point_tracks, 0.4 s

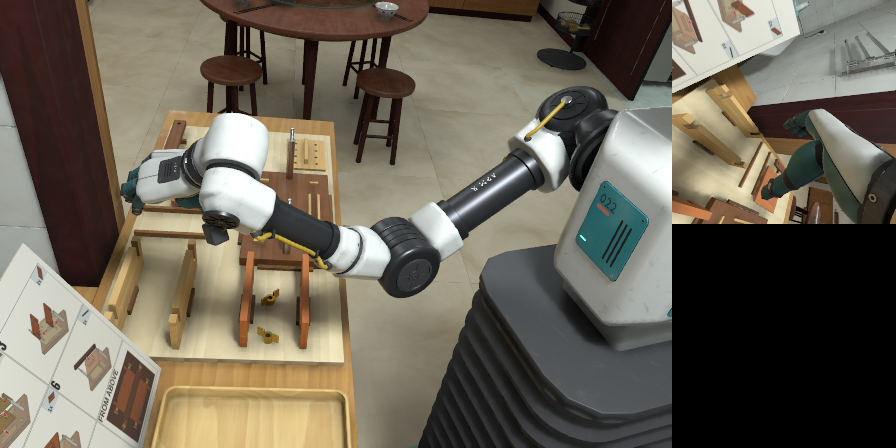R -248 -24 851, -11 30 95, -99 -5 -10, 96, tips 15 -9 124, 21 102 125, 4 103 125, -12 103 122, -28 102 103. Base. Camera 777, 10 -77 -63
0: (158.0, 177.4, 0.737)
1: (211.6, 209.2, 0.857)
2: (133.9, 205.1, 0.845)
3: (0.015, -0.009, 0.124)
4: (0.021, 0.102, 0.125)
5: (0.004, 0.103, 0.125)
6: (-0.012, 0.103, 0.122)
7: (-0.028, 0.102, 0.103)
base: (0.000, 0.000, 0.000)

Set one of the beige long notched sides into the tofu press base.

0: (166.2, 222.1, 0.799)
1: (203.6, 245.5, 0.916)
2: (154.7, 243.2, 0.909)
3: (0.015, 0.012, 0.124)
4: (0.021, 0.082, 0.126)
5: (0.004, 0.083, 0.125)
6: (-0.012, 0.083, 0.122)
7: (-0.027, 0.087, 0.109)
